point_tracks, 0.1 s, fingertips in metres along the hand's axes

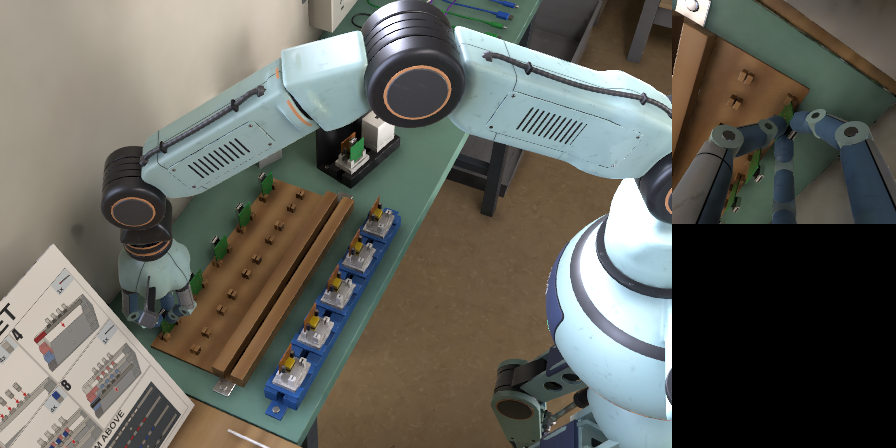R -233 122 1186, 0 65 76, -90 -33 28, 8, tips 0 -6 146, 12 8 146, -13 8 146. Base. Camera 1031, 0 -65 -76
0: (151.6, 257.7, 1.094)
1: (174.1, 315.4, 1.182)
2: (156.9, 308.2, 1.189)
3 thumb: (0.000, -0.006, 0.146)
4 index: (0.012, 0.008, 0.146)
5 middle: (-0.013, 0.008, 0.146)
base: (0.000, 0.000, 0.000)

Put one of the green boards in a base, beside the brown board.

0: (151.4, 257.0, 1.093)
1: (177.4, 316.3, 1.179)
2: (153.2, 306.1, 1.190)
3 thumb: (0.000, 0.016, 0.130)
4 index: (-0.017, -0.010, 0.123)
5 middle: (0.016, -0.009, 0.123)
